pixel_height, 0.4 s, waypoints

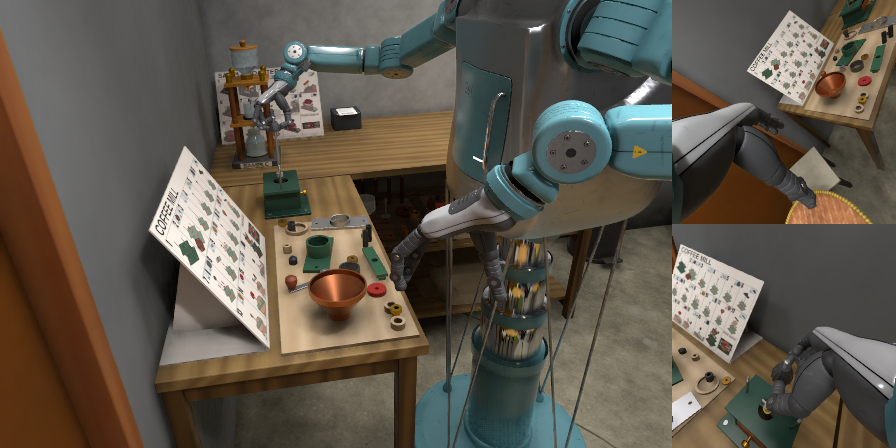R -186 365 1283, 15 90 -41, -94 1 -33, 15, tips 17 26 107, 17 66 108, 7 45 63. L 123 347 498, 0 100 0, 93 0 -36, 96, tips 15 12 123, 21 -106 124, 4 -106 125. Base. Camera 588, -2 46 89, 100 5 0

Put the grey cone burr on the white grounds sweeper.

R277152162500500500485t500505498i501492497m500500500 L449283241
